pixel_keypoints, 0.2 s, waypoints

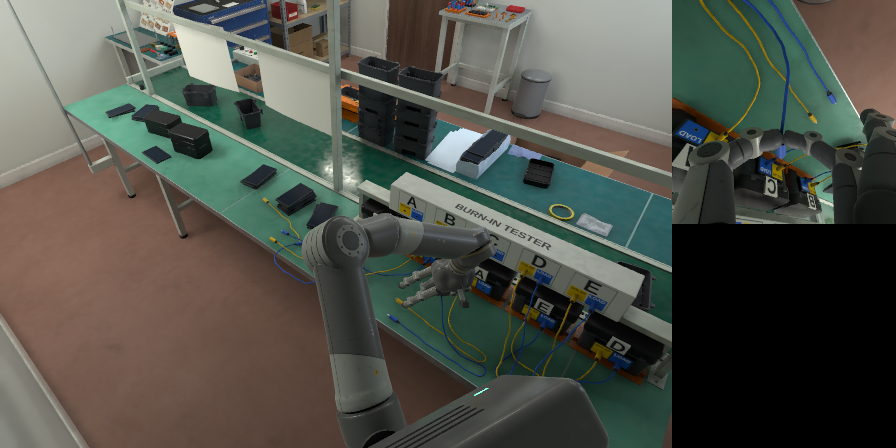R 304 204 1223, -9 55 83, -99 1 -11, 0, tips 0 -14 159, 30 105 171, 0 8 161, -30 106 171. Base. Camera 1868, -3 -74 -68

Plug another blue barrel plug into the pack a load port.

R637598531631622528625617535t500503498i500505497m500493497r500505497 B500500499
